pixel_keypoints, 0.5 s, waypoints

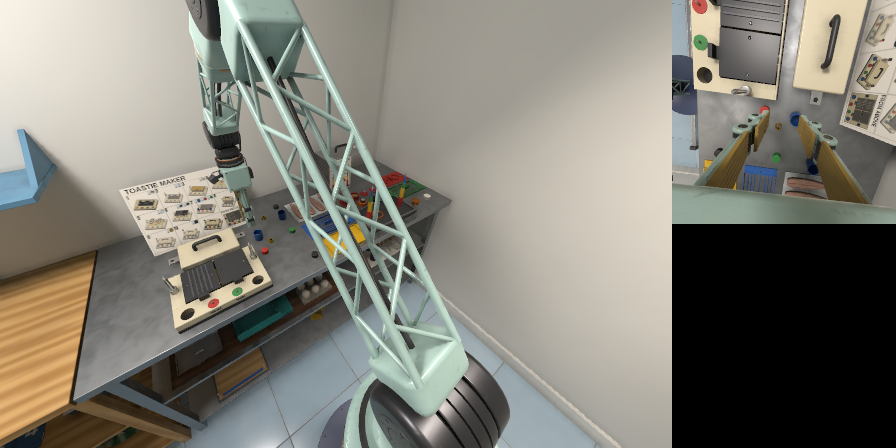R -364 -26 927, 0 78 63, -57 -52 64, 58. Base. Camera 743, 0 -76 -64

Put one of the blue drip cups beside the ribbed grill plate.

R412467590422504594416493580 B500500500
